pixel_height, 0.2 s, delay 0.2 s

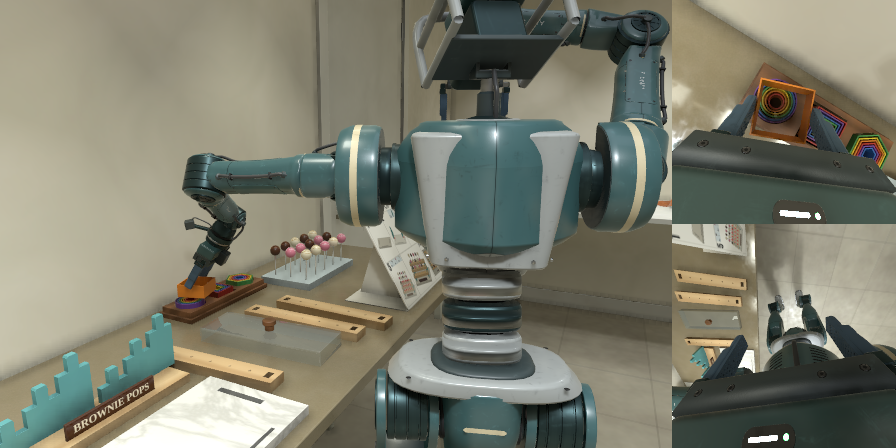R 292 25 1108, 0 100 0, 98 0 -17, 110. L -384 431 1311, -52 85 10, 18 0 98, 75. Base. Camera 527, 0 21 98, 100 2 0

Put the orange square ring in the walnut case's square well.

L211271093500530500496 B500500500
